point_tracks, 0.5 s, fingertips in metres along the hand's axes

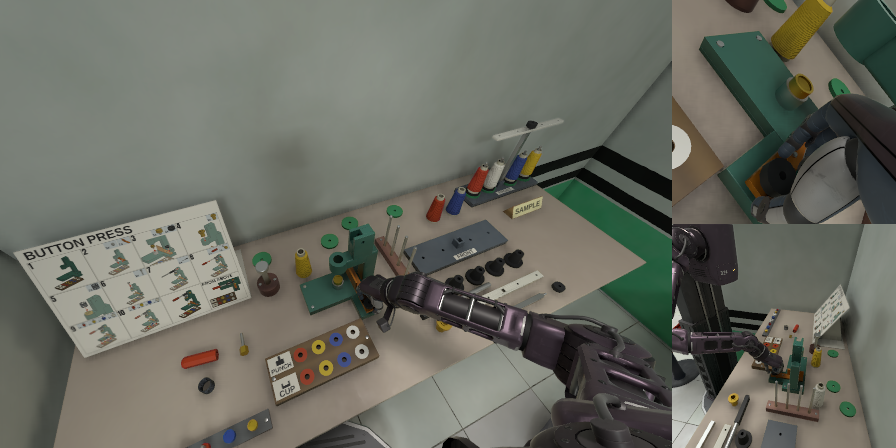R 83 206 699, 0 68 74, -65 -56 51, 24, tips 12 14 104, 12 64 105, 6 36 61, -9 34 52, -19 33 47. Base. Camera 700, 0 -67 -74
0: (371.9, 278.1, 0.610)
1: (373.1, 308.4, 0.687)
2: (361.2, 296.4, 0.710)
3 thumb: (0.012, 0.014, 0.104)
4 index: (0.012, 0.064, 0.105)
5 middle: (0.006, 0.036, 0.061)
6 ring: (-0.009, 0.034, 0.052)
7 little: (-0.019, 0.033, 0.047)
base: (0.000, 0.000, 0.000)

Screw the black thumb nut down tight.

0: (372.8, 277.5, 0.611)
1: (376.2, 302.3, 0.698)
2: (359.8, 301.0, 0.701)
3 thumb: (0.012, 0.014, 0.105)
5 middle: (0.006, 0.037, 0.062)
6 ring: (-0.009, 0.034, 0.054)
7 little: (-0.018, 0.033, 0.048)
